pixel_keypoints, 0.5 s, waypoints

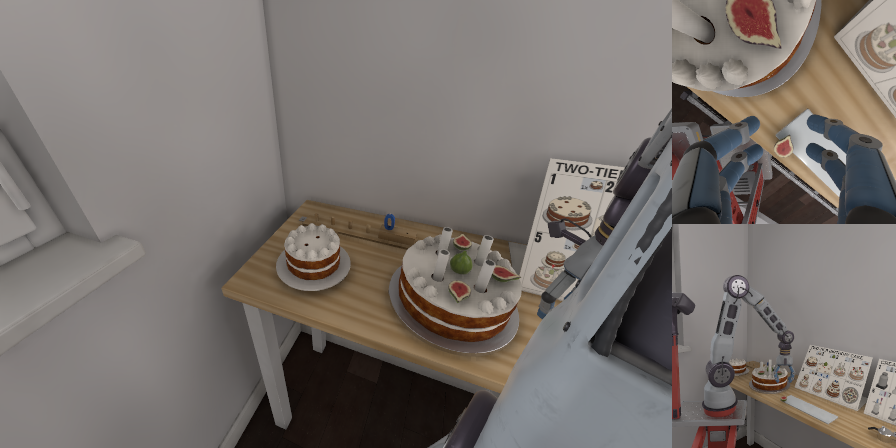R 391 149 485, -1 82 57, 91 -23 34, 52, tips 18 -34 147, 18 34 146, -18 34 146, -18 -34 146. Base. Head -26 34. Camera 507, 0 -82 -57

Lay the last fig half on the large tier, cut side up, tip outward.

R801626464734698493780698444t500500500i500500500m500500500r500500500
